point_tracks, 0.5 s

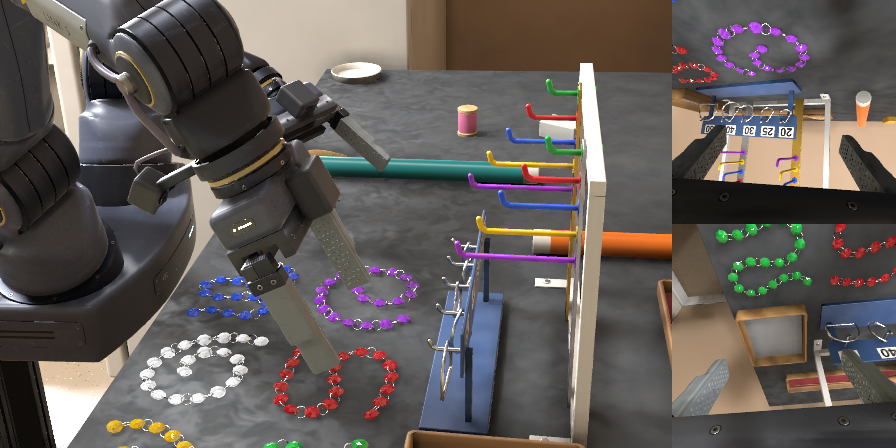R 1 65 747, 49 82 29, 21 -44 88, 110. L 12 -53 1092, 71 66 -26, 60 -37 71, 110. Camera 1395, -5 -90 -43
0: (254.8, 175.9, 0.712)
1: (317.1, 357.0, 0.690)
2: (352.8, 268.4, 0.804)
10: (270.9, 106.8, 1.123)
11: (379.9, 156.3, 1.138)
12: (309.3, 195.6, 1.046)

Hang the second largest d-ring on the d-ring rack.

0: (254.9, 176.6, 0.711)
1: (317.1, 357.9, 0.690)
2: (352.8, 269.3, 0.803)
10: (270.8, 102.2, 1.131)
11: (379.2, 151.2, 1.146)
12: (309.5, 190.2, 1.054)
